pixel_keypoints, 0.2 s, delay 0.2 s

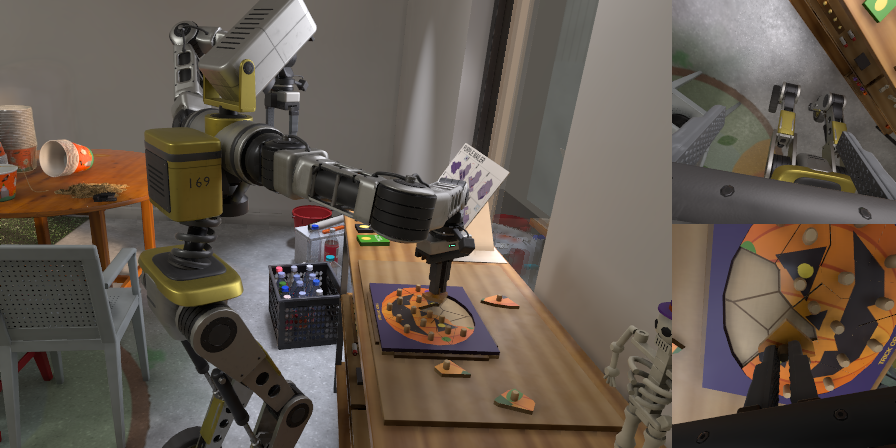R 220 135 1040, -5 94 35, -87 13 -48, 11. L -155 -254 1364, -6 94 34, 61 30 -73, 110. Base. Camera 549, 6 -94 -34

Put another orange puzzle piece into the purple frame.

R606517496602593494596595499 L445299500 B500500500
